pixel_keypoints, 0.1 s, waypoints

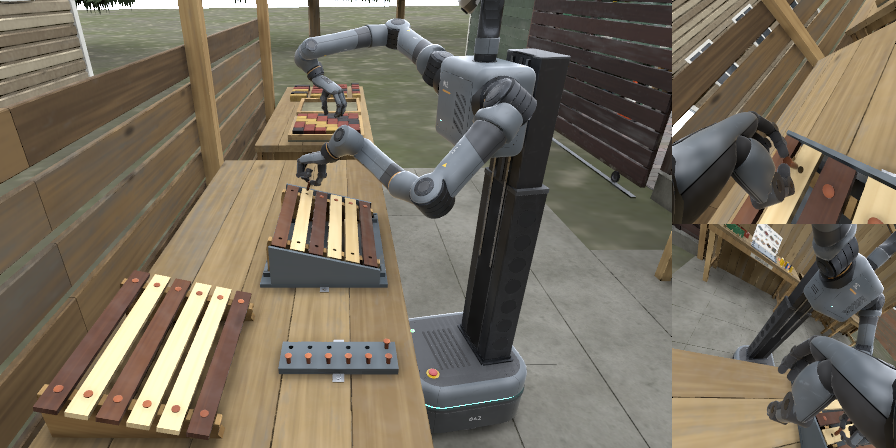R -11 -422 1678, 1 89 46, 87 22 -44, 43, tips 17 17 124, 26 77 125, 6 76 125, -15 77 121. L -93 -133 1462, -23 86 46, 85 41 -34, 1, tips 17 -32 108, 25 -56 109, 6 -44 68, -13 -41 61. Base. Camera 702, -1 -88 -47

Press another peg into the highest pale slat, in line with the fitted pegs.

R496283500488330501504333498t500500500i500500500m500499500r500500500 L479392503473443504469442502t501497498i500503499m500500500r500500500
